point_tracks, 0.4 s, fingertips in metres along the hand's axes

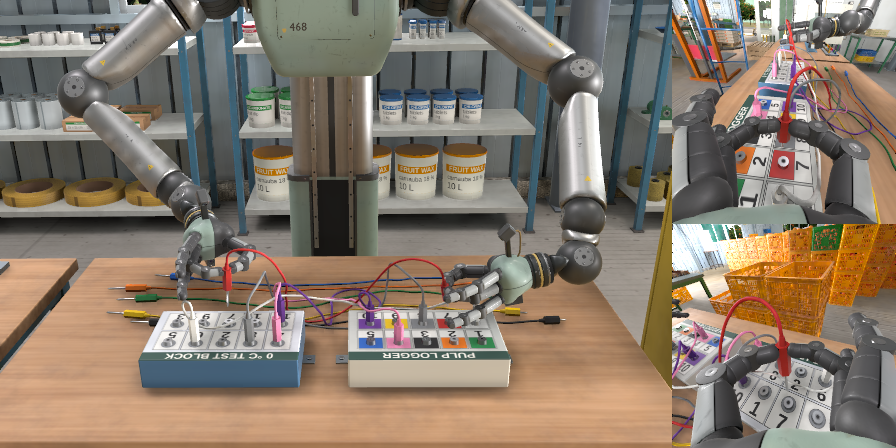R -182 82 1135, 42 51 -75, -91 18 -38, 7, tips 0 -14 128, 23 78 145, 0 11 130, -23 77 145. L 184 111 1158, -98 20 0, -7 -35 94, 6, tips 0 13 129, 23 -78 145, 0 -11 132, -23 -79 145. Base. Camera 671, -2 -92 -38
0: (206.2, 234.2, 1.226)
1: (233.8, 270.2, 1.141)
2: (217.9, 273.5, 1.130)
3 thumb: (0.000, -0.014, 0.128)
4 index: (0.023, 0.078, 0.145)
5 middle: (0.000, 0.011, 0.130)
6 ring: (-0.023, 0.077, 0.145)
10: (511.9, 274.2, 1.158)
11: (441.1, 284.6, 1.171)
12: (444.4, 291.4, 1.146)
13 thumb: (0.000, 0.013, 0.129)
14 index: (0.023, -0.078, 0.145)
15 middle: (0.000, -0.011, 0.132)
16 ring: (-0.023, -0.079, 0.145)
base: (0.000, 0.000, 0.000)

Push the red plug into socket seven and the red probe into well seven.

0: (207.0, 241.3, 1.232)
1: (232.2, 278.3, 1.145)
2: (220.6, 280.7, 1.138)
3 thumb: (0.000, 0.008, 0.112)
4 index: (0.023, 0.079, 0.145)
5 middle: (0.000, -0.023, 0.100)
10: (510.8, 280.6, 1.163)
11: (440.8, 291.7, 1.173)
12: (443.3, 296.9, 1.154)
13 thumb: (0.000, -0.009, 0.111)
15 middle: (0.000, 0.024, 0.099)
